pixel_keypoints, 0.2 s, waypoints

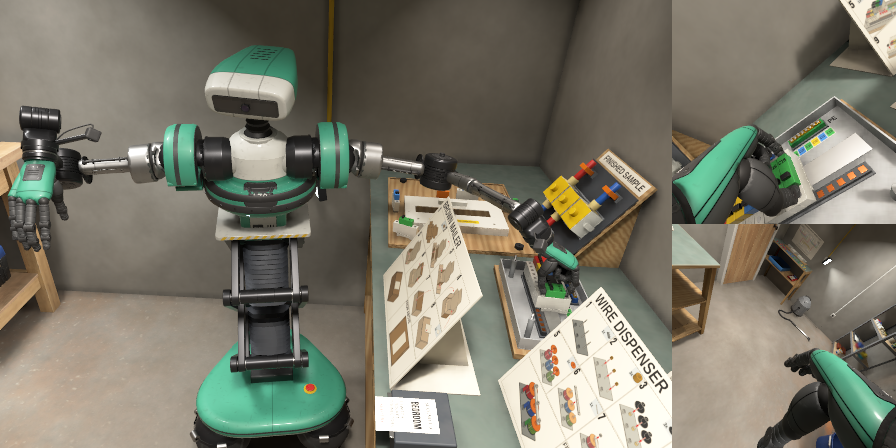R -573 10 1003, -2 87 49, 12 49 -86, 96, tips 15 -12 123, 21 106 124, 4 106 125, -13 107 122, -28 104 102. L 545 167 1229, -2 89 46, -99 -9 13, 25, tips 16 -20 124, 15 -74 125, 7 -45 63, -11 -43 56, -22 -42 51. Base. Camera 826, 3 -87 -49

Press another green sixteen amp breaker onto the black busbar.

R204425499230486499209528499 L725550511708610510720612512t502475494i503523494m500500500r500500500l501500500 B500500500
